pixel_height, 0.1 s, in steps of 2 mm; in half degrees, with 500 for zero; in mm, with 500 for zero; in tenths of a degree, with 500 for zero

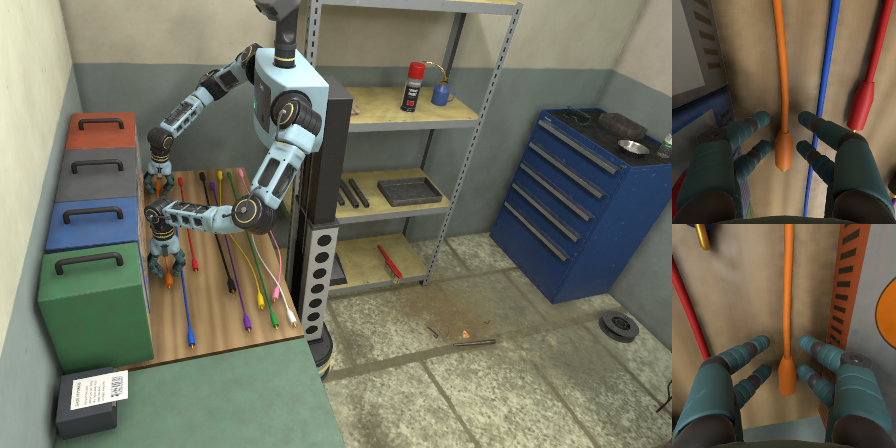R -555 1044 1512, -13 99 2, -95 -12 -28, 29, tips 19 -22 131, 19 23 131, -19 23 131, -19 -22 131. L -395 1041 1070, 2 100 -4, 94 0 33, 28, tips 19 22 131, 19 -22 131, -19 -22 131, -19 22 131. Base. Camera 1916, 8 60 80, 99 -13 0

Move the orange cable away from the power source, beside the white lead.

R159189433503500489500t500500500i500500500m500500500r500500500 L167272432500500500501t500500500i500500500m500500500r500500500 B500500500
